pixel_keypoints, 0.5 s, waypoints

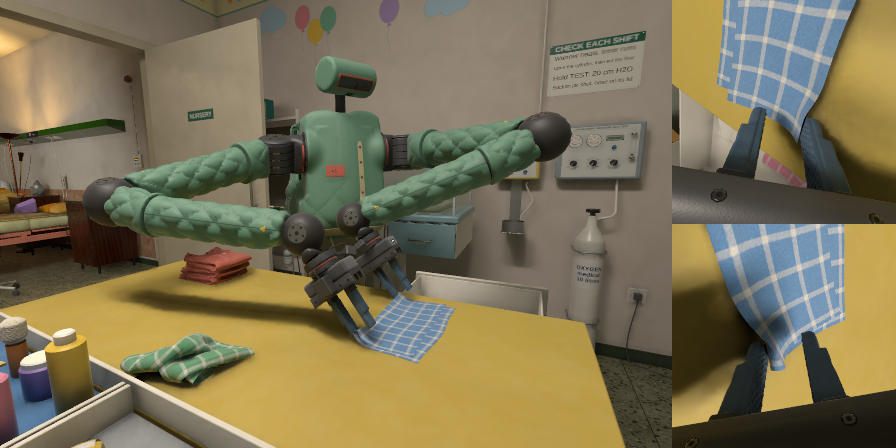R 48 191 643, 54 82 -18, 67 -55 -49, 31. L 158 159 834, 55 82 -18, -67 56 48, 31. Base. Camera 1143, -2 -99 -16

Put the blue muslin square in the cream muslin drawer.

R489532507503622530525612516 L544508484553580495573570484 B500500500
